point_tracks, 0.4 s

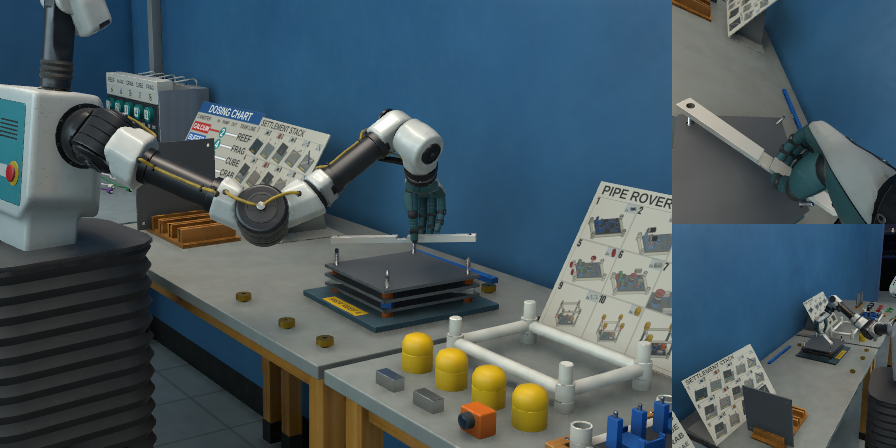R 158 19 2027, 0 97 22, 19 -22 96, 15, tips 15 28 125, 21 59 125, 5 59 126, -12 58 122, -27 55 109. Base. Camera 615, 0 -98 -22
0: (415.6, 173.3, 2.000)
1: (413.4, 234.8, 2.010)
2: (415.4, 230.7, 2.044)
3: (0.015, 0.028, 0.125)
4: (0.021, 0.059, 0.125)
5: (0.005, 0.059, 0.126)
6: (-0.012, 0.058, 0.122)
7: (-0.027, 0.055, 0.109)
base: (0.000, 0.000, 0.000)

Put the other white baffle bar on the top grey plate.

0: (415.6, 181.9, 2.002)
1: (413.1, 242.2, 2.021)
2: (414.3, 239.6, 2.041)
3: (0.015, 0.041, 0.121)
4: (0.021, 0.053, 0.123)
5: (0.005, 0.054, 0.123)
6: (-0.012, 0.057, 0.121)
